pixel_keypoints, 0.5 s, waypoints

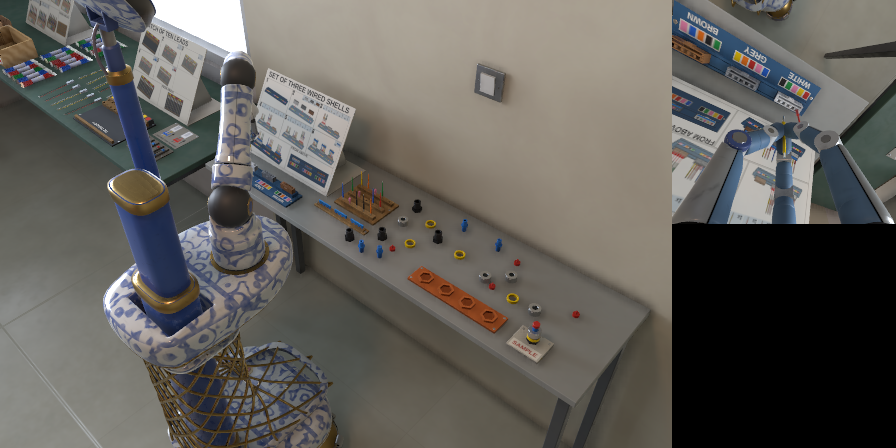R -290 -283 2145, 5 76 65, -70 -44 57, 0, tips 0 -7 146, 6 3 146, -7 4 146. Base. Camera 2099, -4 -75 -66

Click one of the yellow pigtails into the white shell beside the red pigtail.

R407342517414389517410386517t500507496i489495494m510494494 B500500500
